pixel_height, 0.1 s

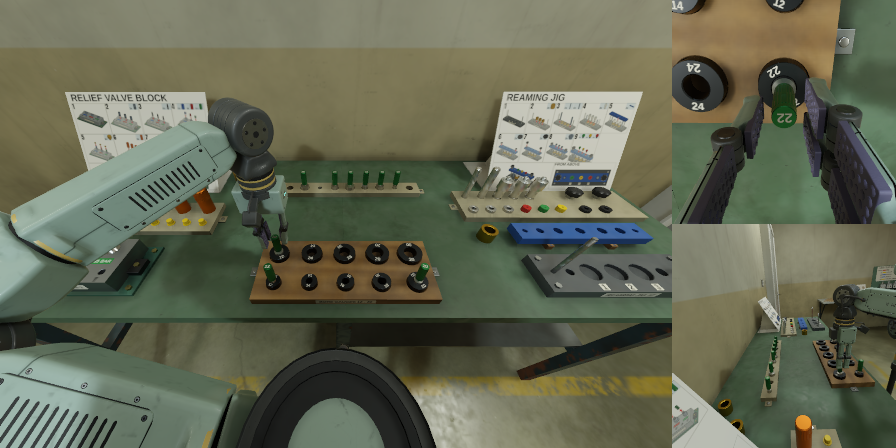R -139 384 330, 0 100 0, -100 0 0, 29. Base. Head 0 46. Camera 475, 0 72 69, 100 0 0

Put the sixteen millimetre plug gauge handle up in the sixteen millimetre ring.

R271224119500499500500 B500500500
